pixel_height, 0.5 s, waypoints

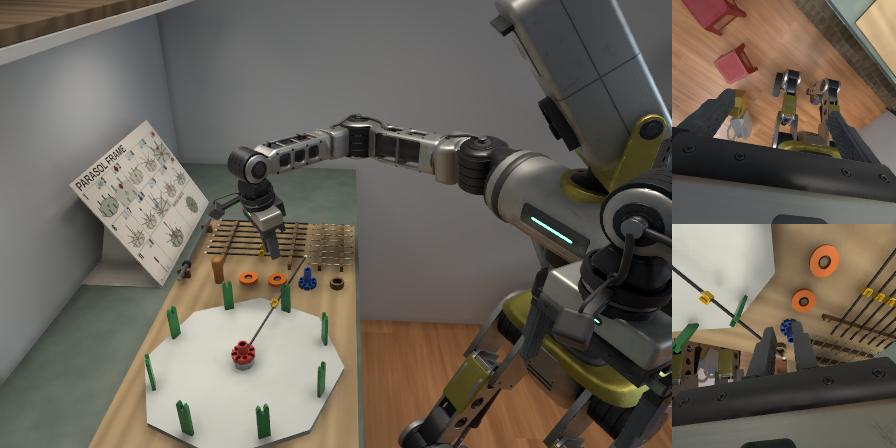R -120 559 814, 16 98 10, -52 0 86, 20. L 258 379 315, 0 100 0, -43 0 90, 110. Base. Camera 701, 2 52 86, 100 -3 0

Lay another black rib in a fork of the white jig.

R281232106499559505500 L574387322500500500500 B500500500
